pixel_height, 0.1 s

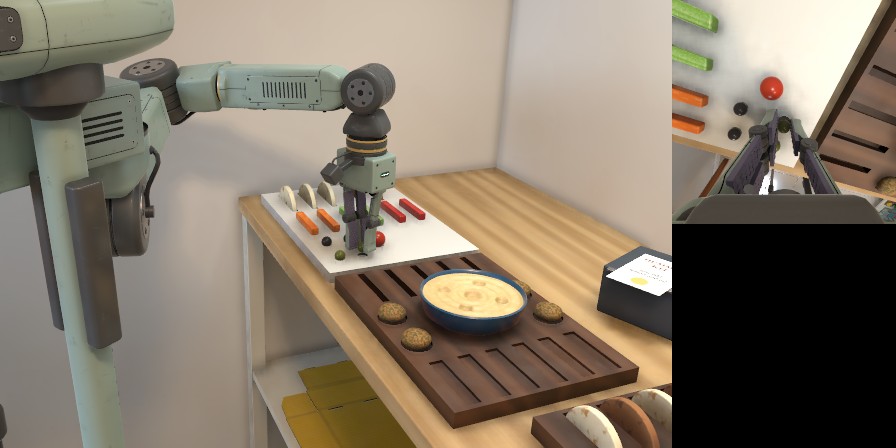R 52 470 1088, 0 100 -1, 67 0 -75, 16. Base. Camera 517, 1 38 93, 100 -2 0

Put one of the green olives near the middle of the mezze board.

R366221080500500500499 B500500500
